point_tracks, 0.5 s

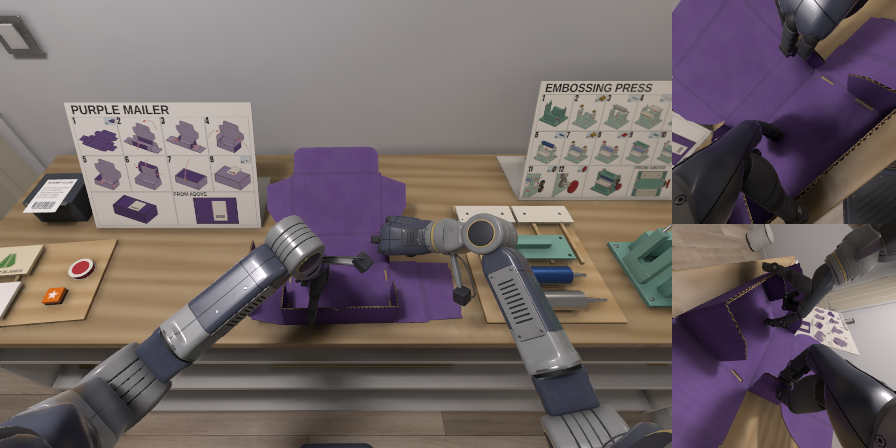R 115 48 726, -10 9 99, -99 -4 -9, 0, tips 13 42 124, 21 53 125, 4 54 125, -10 41 57, -21 40 52. L -39 151 685, -4 85 52, -13 51 -85, 96, tips 14 12 122, 23 -105 124, 7 -106 125, -10 -40 66, -21 -39 60. Base. Head 0 50. Camera 658, 0 -64 -77
0: (403.8, 243.2, 0.607)
1: (391.7, 245.2, 0.727)
2: (382.8, 244.9, 0.725)
3: (0.013, 0.042, 0.124)
4: (0.021, 0.053, 0.125)
5: (0.004, 0.054, 0.125)
6: (-0.010, 0.041, 0.057)
7: (-0.021, 0.040, 0.052)
10: (316.9, 249.0, 0.623)
11: (310.9, 317.1, 0.636)
12: (320.7, 277.8, 0.734)
13: (0.014, 0.012, 0.122)
14: (0.023, -0.105, 0.124)
15: (0.007, -0.106, 0.125)
16: (-0.010, -0.040, 0.066)
17: (-0.021, -0.039, 0.060)
base: (0.000, 0.000, 0.000)
head: (0.000, 0.871)

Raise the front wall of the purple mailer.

0: (405.7, 267.3, 0.594)
1: (392.8, 259.0, 0.714)
2: (383.7, 258.8, 0.712)
3: (0.019, 0.070, 0.109)
4: (0.020, 0.038, 0.119)
5: (0.005, 0.041, 0.118)
6: (-0.010, 0.042, 0.056)
10: (316.6, 250.7, 0.631)
11: (310.6, 318.4, 0.642)
12: (319.9, 279.7, 0.741)
13: (0.016, 0.008, 0.123)
14: (0.023, -0.106, 0.124)
15: (0.005, -0.113, 0.124)
16: (-0.010, -0.040, 0.065)
17: (-0.021, -0.039, 0.059)
